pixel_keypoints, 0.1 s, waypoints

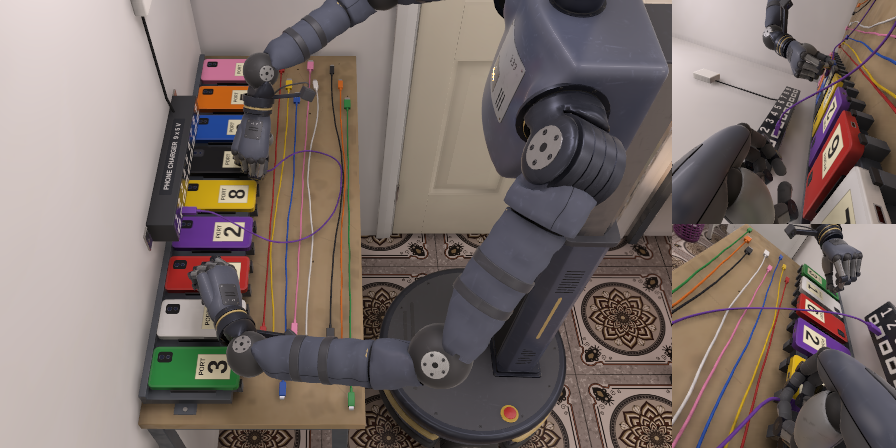R -158 -111 1425, 0 58 82, -20 80 -57, 0, tips 17 42 108, 19 52 109, 6 43 74, -10 40 66, -22 39 59. L -247 110 1225, -63 1 78, -5 100 -5, 1, tips 17 -35 106, 18 -58 108, 6 -43 74, -10 -40 66, -21 -39 59. Base. Camera 1144, 0 -58 -82

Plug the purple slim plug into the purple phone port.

R422366500428417500426428500t501503497i501495497m500500494r500501495l501501496 L401593501368592500368580500t500500500i500500500m500500500r500500500l500500500 B500500500
